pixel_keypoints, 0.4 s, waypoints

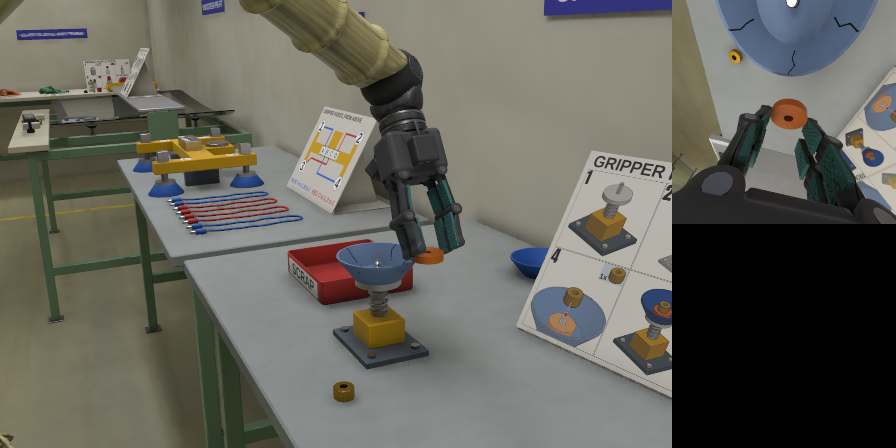R 125 21 906, 21 96 -20, 93 -13 35, 43. Camera 458, -3 -96 -27

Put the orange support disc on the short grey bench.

R632527467615666475660665448
